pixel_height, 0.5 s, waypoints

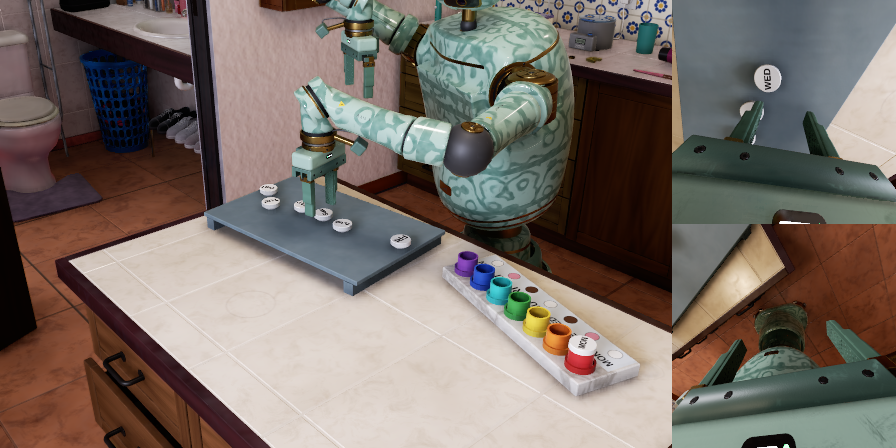R 48 477 1692, 0 100 0, -34 0 94, 110. L -36 607 1312, 1 100 0, -60 1 -80, 56. Base. Camera 701, 0 44 90, 100 1 0

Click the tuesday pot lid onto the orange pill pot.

R358085224500500500500 L269187079500500501500 B500500500
